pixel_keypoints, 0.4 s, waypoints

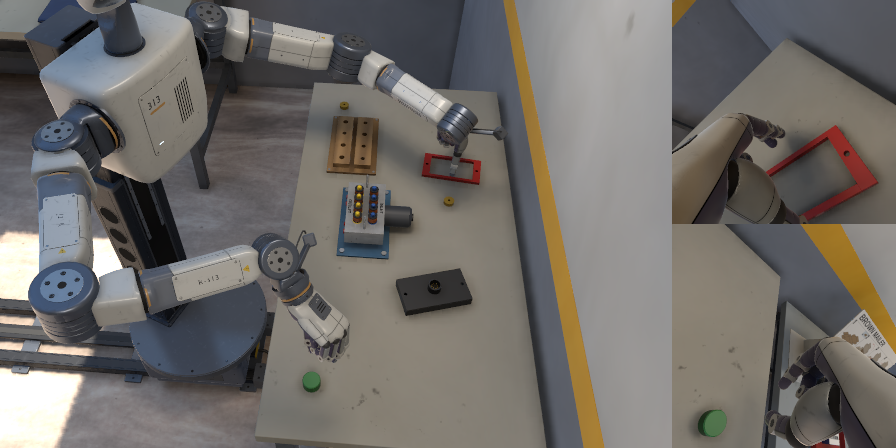R -23 234 1092, -11 79 60, 91 33 -27, 15, tips 15 26 124, 15 68 126, 7 44 74, -10 40 66, -22 39 60. L 310 -178 1557, 0 64 77, -21 75 -62, 96, tips 15 12 123, 24 -105 124, 6 -102 126, -10 -41 66, -21 -39 59. Base. Camera 1144, 0 -63 -77

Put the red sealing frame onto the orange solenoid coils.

R493619500479684499494693501t500501500i500499500m500500500r500500500l500500500 L623352509614426509617381508t500498501i500502501m500497499r500500500l500500500 B500500500
